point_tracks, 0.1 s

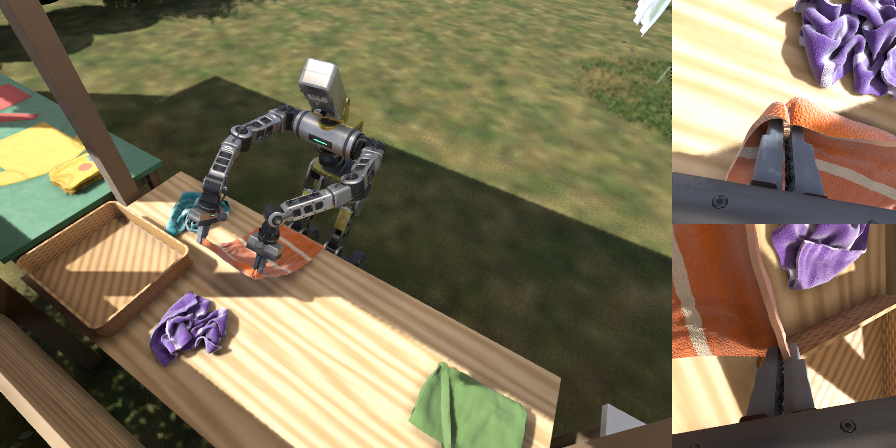R -476 55 1192, -33 88 34, -42 18 -89, 3. L -262 159 1132, -33 88 33, -88 -41 23, 5. Base. Camera 1936, 6 -66 -75
0: (207.2, 208.1, 1.152)
1: (202.9, 237.9, 1.202)
2: (197.8, 239.3, 1.182)
10: (266.1, 239.4, 1.092)
11: (253.8, 268.8, 1.135)
12: (259.9, 272.1, 1.129)
base: (0.000, 0.000, 0.000)

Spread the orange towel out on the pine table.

0: (206.9, 208.4, 1.150)
1: (202.2, 238.4, 1.199)
2: (196.9, 239.8, 1.178)
10: (265.6, 239.5, 1.091)
11: (252.8, 269.1, 1.132)
12: (259.0, 272.4, 1.126)
